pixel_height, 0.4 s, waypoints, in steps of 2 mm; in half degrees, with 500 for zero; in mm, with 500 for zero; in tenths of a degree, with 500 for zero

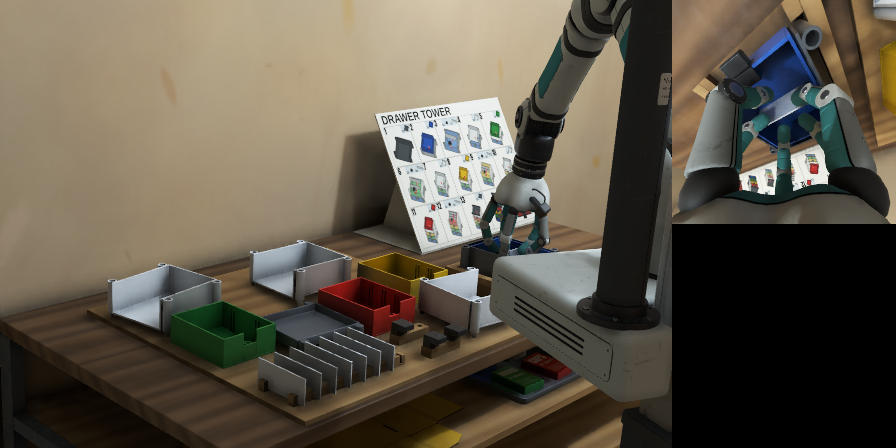R 352 572 1856, -9 99 10, -72 -14 68, 43, tips 0 -32 146, 26 -8 146, 16 23 147, -16 22 147, -26 -8 146. Base. Camera 1447, 1 28 96, 100 -5 0

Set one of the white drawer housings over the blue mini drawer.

R498223464498514500498t500503500i500500500m500499500r500500500l500500500 B500500500
